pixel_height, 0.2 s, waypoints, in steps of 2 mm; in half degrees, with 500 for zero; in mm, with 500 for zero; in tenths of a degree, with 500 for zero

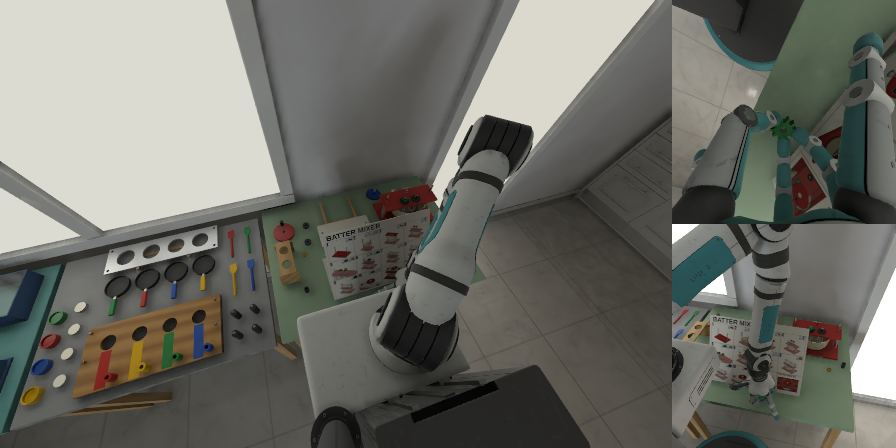R 267 953 324, 0 100 0, 16 0 99, 23, tips 0 -19 147, 104 -34 137, 11 15 147, -12 16 146, -104 -34 137. Base. Camera 1794, 0 83 56, 100 0 0

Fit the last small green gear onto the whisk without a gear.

R406283446500501500485t500509496i496502503m496492496r503496498l505502504 B500500500
